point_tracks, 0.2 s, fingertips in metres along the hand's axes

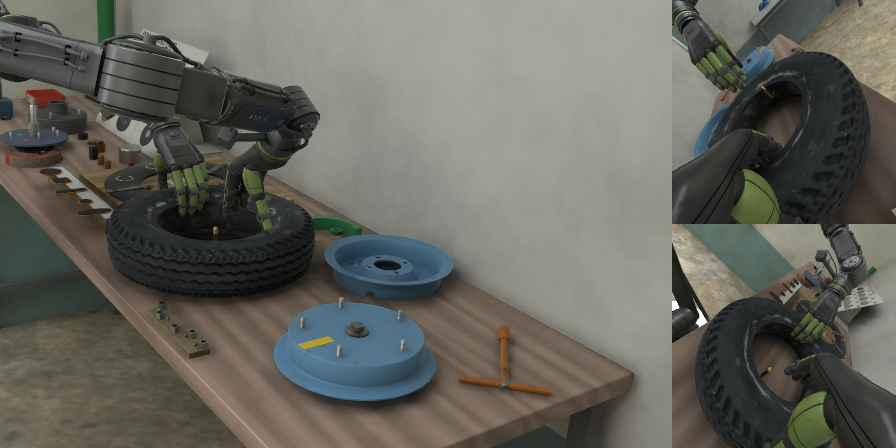R -144 -13 1377, -3 93 37, -60 -31 73, 96, tips 15 -12 123, 21 106 124, 4 107 125, -12 107 122, -28 105 102. L -311 -44 1608, -4 92 38, -60 -33 73, 77, tips 15 1 124, 21 -91 126, 4 -92 126, -12 -94 122, -27 -93 108. Base. Camera 607, 7 -94 -34
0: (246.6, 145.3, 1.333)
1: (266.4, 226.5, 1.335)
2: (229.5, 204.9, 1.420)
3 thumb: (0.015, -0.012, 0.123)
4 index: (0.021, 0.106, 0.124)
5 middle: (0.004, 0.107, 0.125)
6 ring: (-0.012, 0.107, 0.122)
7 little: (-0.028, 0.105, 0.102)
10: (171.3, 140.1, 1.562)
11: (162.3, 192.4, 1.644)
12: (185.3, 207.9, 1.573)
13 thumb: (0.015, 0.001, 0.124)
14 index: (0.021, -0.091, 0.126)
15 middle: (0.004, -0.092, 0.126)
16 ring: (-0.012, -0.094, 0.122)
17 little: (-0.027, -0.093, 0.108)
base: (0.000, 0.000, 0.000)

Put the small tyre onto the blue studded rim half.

0: (250.0, 155.8, 1.344)
1: (267.5, 236.8, 1.343)
2: (231.2, 214.8, 1.429)
3 thumb: (0.015, -0.013, 0.123)
10: (170.7, 137.6, 1.558)
11: (163.8, 191.9, 1.633)
12: (183.3, 204.4, 1.572)
13 thumb: (0.016, -0.050, 0.116)
14 index: (0.021, -0.067, 0.125)
15 middle: (0.005, -0.080, 0.125)
16 ring: (-0.012, -0.088, 0.122)
17 little: (-0.027, -0.089, 0.109)
base: (0.000, 0.000, 0.001)
